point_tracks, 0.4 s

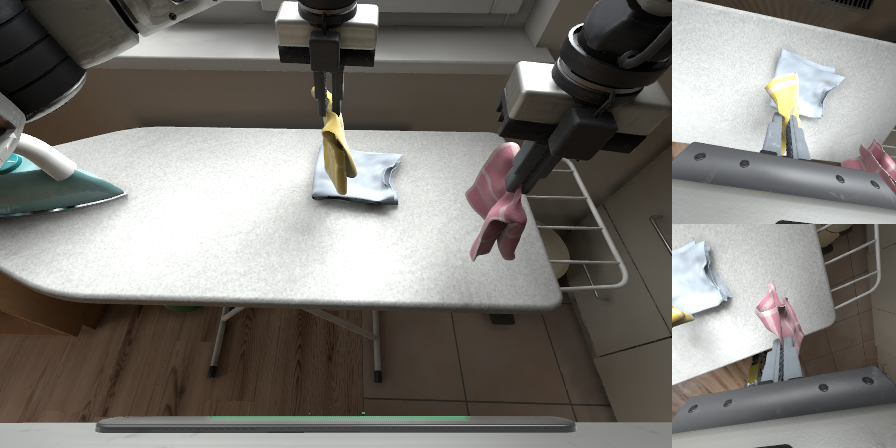R 208 -49 361, 0 54 84, 98 17 -11, 3. L -9 -167 452, 0 54 84, 100 7 -5, 8. Base. Head 0 57. Camera 1335, 0 -54 -84
0: (590.4, 82.0, 0.261)
1: (509.1, 177.7, 0.363)
2: (530.1, 180.7, 0.360)
10: (326.7, 11.4, 0.351)
11: (338.6, 105.4, 0.451)
12: (318.8, 104.3, 0.453)
base: (0.000, 0.000, 0.000)
head: (-0.001, 0.999)

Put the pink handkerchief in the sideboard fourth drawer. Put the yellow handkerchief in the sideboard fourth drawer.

0: (590.6, 82.0, 0.261)
1: (508.6, 177.6, 0.363)
2: (530.8, 180.8, 0.360)
10: (357.4, 14.9, 0.355)
11: (361.2, 106.9, 0.456)
12: (344.0, 105.8, 0.457)
head: (-0.001, 0.998)
